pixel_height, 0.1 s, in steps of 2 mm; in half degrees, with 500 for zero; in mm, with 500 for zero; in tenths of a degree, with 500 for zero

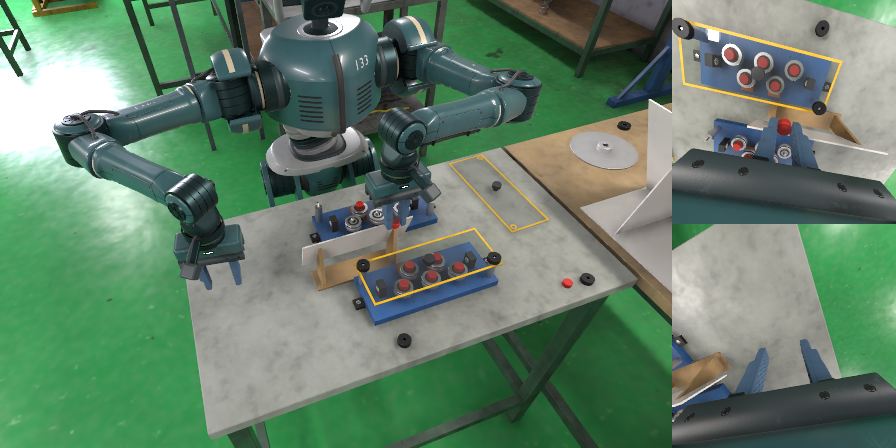R -237 664 501, 1 100 0, -99 1 -17, 45. L 95 623 608, 1 100 -1, -94 1 -33, 19. Base. Camera 1656, -2 72 69, 100 3 0

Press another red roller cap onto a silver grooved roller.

L377203518501500500490
